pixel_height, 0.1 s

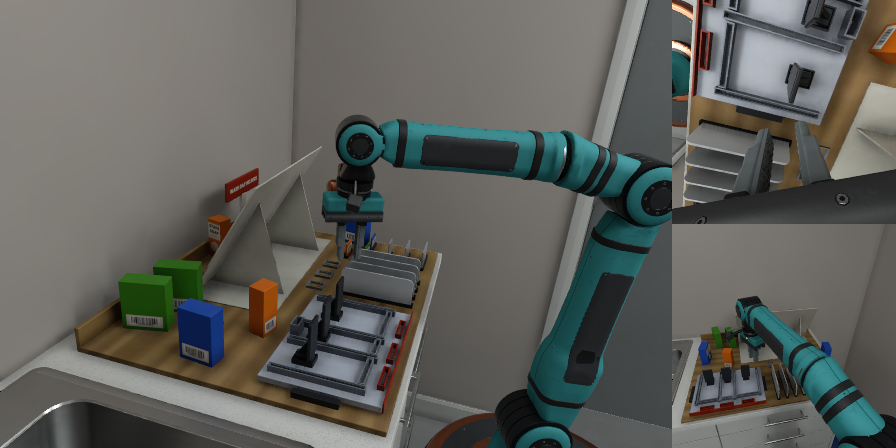R 51 400 886, -1 100 1, -98 0 -19, 23. Base. Camera 554, 2 36 93, 100 -6 0

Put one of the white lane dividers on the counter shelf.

R354254140500460500500 B500500500
